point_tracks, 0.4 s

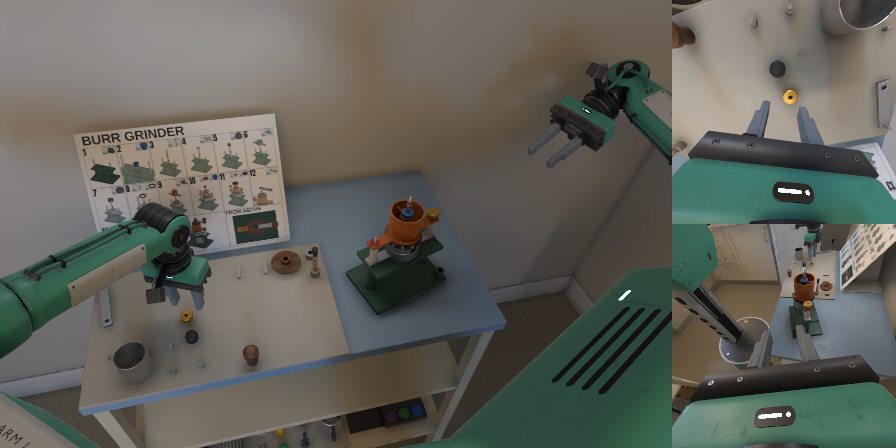R 400 -134 902, -76 64 0, -52 -63 58, 36. L -294 152 924, -2 70 72, -98 -16 13, 41. Base. Camera 841, 3 -70 -71
0: (590.1, 113.4, 0.901)
1: (553.9, 161.5, 0.886)
2: (531.3, 145.9, 0.918)
10: (172.6, 261.0, 0.838)
11: (171.9, 296.9, 0.928)
12: (201.0, 302.5, 0.920)
base: (0.000, 0.000, 0.000)

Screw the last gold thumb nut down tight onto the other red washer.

0: (590.3, 113.4, 0.901)
1: (554.1, 161.5, 0.886)
2: (531.5, 145.9, 0.918)
10: (165.8, 265.1, 0.840)
11: (165.4, 301.0, 0.929)
12: (194.9, 305.6, 0.923)
